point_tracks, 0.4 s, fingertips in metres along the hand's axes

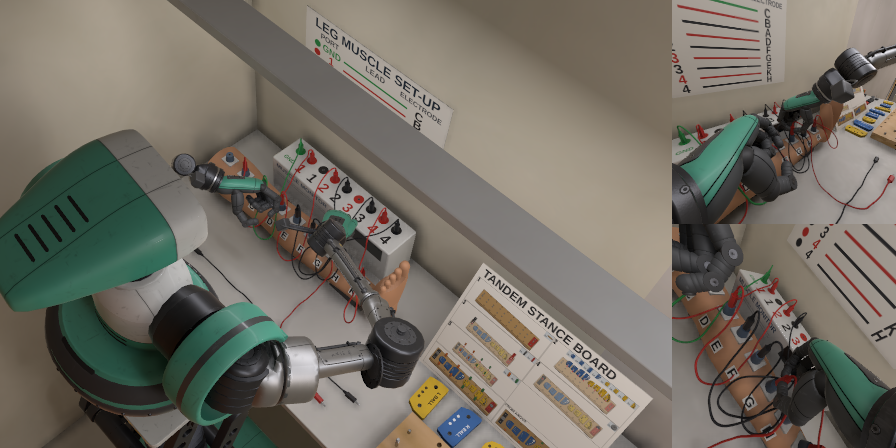R -14 41 1765, -4 52 85, 27 -81 51, 1, tips 18 34 107, 19 55 110, 7 45 63, -11 43 56, -22 42 51. L -161 -5 1708, 40 86 30, -89 44 -8, 12, tips 17 -28 107, 17 -66 107, 7 -44 74, -10 -40 66, -22 -39 59. Base. Camera 2420, 6 -58 -81
0: (331.0, 213.2, 1.663)
1: (328.0, 244.3, 1.760)
2: (330.4, 236.9, 1.770)
3 thumb: (0.018, 0.034, 0.107)
4 index: (0.019, 0.055, 0.110)
5 middle: (0.007, 0.045, 0.063)
6 ring: (-0.011, 0.043, 0.056)
7 little: (-0.022, 0.042, 0.051)
10: (240.7, 174.1, 1.673)
11: (257.8, 224.0, 1.707)
12: (270.4, 217.8, 1.710)
13 thumb: (0.017, -0.028, 0.107)
14 index: (0.017, -0.066, 0.107)
15 middle: (0.007, -0.044, 0.074)
16 ring: (-0.010, -0.040, 0.066)
17 little: (-0.022, -0.039, 0.059)
base: (0.000, 0.000, 0.000)

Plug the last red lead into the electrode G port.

0: (330.5, 218.6, 1.679)
1: (327.6, 249.0, 1.776)
2: (330.0, 242.0, 1.787)
3 thumb: (0.021, 0.060, 0.089)
4 index: (0.025, 0.030, 0.089)
10: (240.8, 174.1, 1.673)
11: (257.8, 224.0, 1.707)
12: (270.5, 217.7, 1.710)
14 index: (0.017, -0.067, 0.107)
17 little: (-0.021, -0.039, 0.059)
